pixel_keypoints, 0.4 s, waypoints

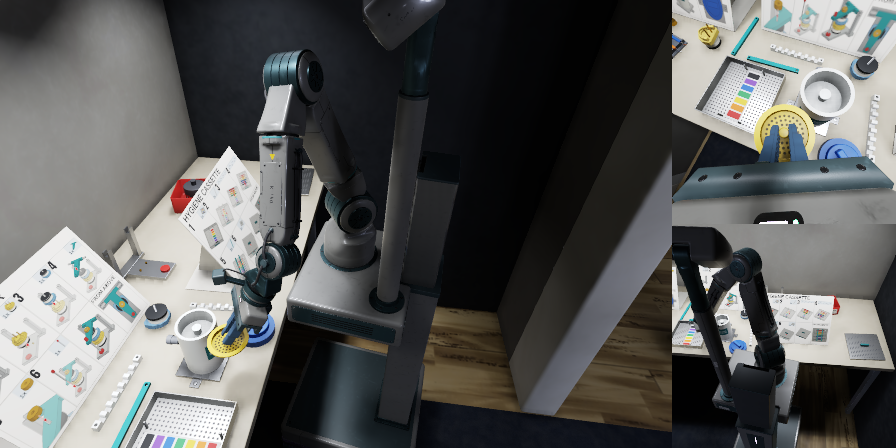R -232 240 853, -54 76 36, -32 -58 75, 12. Base. Camera 879, 1 -79 -61

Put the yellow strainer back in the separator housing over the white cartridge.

R385575519361636529362626518
